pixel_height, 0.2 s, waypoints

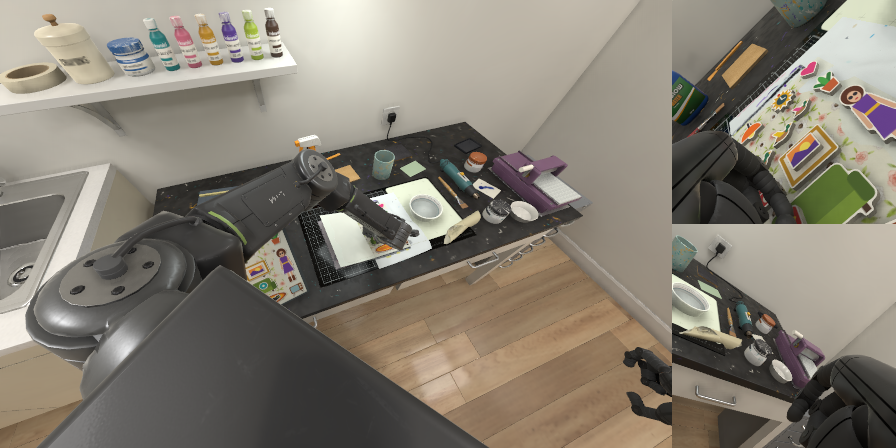R 493 463 9, 7 95 29, 24 -30 92, 22, tips 14 15 90, 14 63 92, 6 37 62, -8 34 55, -18 33 50. L 138 679 424, 0 100 0, 34 0 -94, 0, tips 14 -34 90, 16 -43 91, 5 -36 63, -9 -34 56, -18 -33 50. Base. Head 31 54. Camera 697, 0 81 58, 100 0 0

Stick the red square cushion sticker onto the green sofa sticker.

R625376234500500500501t500500500i500500500m500500500r500500500l500500500 L374238017500501500500t501495497i501506497m500500497r500500497l500500498 B500500500 E500500
